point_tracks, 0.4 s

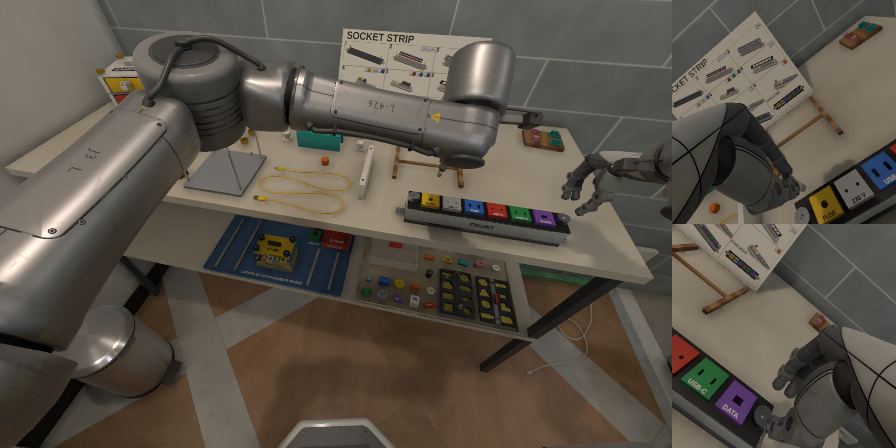R 494 -46 581, 1 66 75, 15 -75 65, 28, tips 15 28 134, 25 73 136, 7 73 135, -11 43 71. L 221 -129 582, 1 63 78, -22 76 -61, 0, tips 17 -41 134, 17 -62 135, 7 -49 68, -12 -47 60. Base. Camera 1366, 0 -66 -75
0: (619.7, 150.8, 0.491)
1: (580.7, 208.9, 0.566)
2: (571.3, 192.5, 0.597)
3: (0.015, 0.028, 0.134)
4: (0.025, 0.073, 0.136)
5: (0.007, 0.073, 0.135)
6: (-0.011, 0.043, 0.071)
10: (462.7, 104.5, 0.489)
11: (442.7, 163.4, 0.576)
12: (442.6, 157.3, 0.588)
13: (0.017, -0.041, 0.134)
14: (0.017, -0.062, 0.135)
15: (0.007, -0.049, 0.068)
16: (-0.012, -0.047, 0.060)
base: (0.000, 0.000, 0.000)

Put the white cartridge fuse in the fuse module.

0: (620.1, 151.0, 0.491)
1: (580.9, 209.0, 0.566)
2: (571.5, 192.6, 0.597)
3: (0.015, 0.028, 0.135)
10: (453.9, 130.4, 0.526)
11: (436.3, 182.1, 0.613)
12: (436.4, 176.0, 0.625)
13: (0.016, -0.050, 0.131)
14: (0.018, -0.053, 0.132)
